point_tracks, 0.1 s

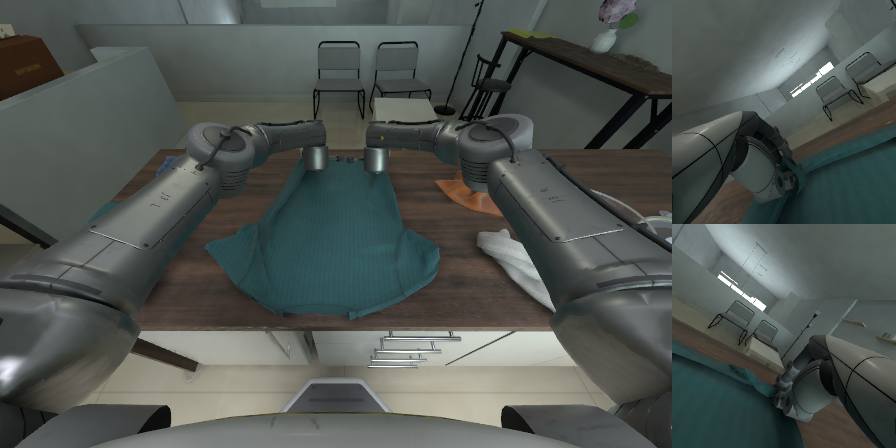R 164 -264 894, 15 19 97, 25 -96 15, 0, tips 16 37 134, 25 50 134, 7 53 136, -11 52 132. L -105 -273 901, -16 18 97, 25 96 -13, 21, tips 16 -35 132, 25 -72 135, 6 -72 135, -11 -74 132. Base. Head 0 49. Camera 1377, 0 -66 -75
0: (377.0, 140.4, 0.777)
1: (375.5, 159.1, 0.892)
2: (376.6, 154.5, 0.895)
3: (0.016, 0.037, 0.134)
4: (0.025, 0.050, 0.134)
5: (0.007, 0.053, 0.136)
6: (-0.011, 0.052, 0.132)
10: (310.4, 138.9, 0.784)
11: (310.1, 159.8, 0.898)
12: (307.7, 150.5, 0.903)
13: (0.016, -0.035, 0.132)
14: (0.025, -0.072, 0.135)
15: (0.006, -0.072, 0.135)
16: (-0.011, -0.074, 0.132)
base: (0.000, 0.000, 0.000)
head: (0.001, 0.849)

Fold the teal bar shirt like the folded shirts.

0: (376.9, 140.4, 0.777)
1: (375.5, 159.0, 0.892)
2: (376.6, 154.5, 0.895)
3: (0.021, 0.077, 0.114)
4: (0.018, 0.029, 0.123)
5: (0.005, 0.039, 0.128)
10: (310.4, 139.6, 0.785)
11: (310.7, 163.0, 0.898)
12: (307.0, 148.5, 0.906)
13: (0.013, -0.016, 0.134)
14: (0.025, -0.077, 0.135)
15: (0.006, -0.076, 0.135)
16: (-0.011, -0.077, 0.132)
head: (0.002, 0.849)
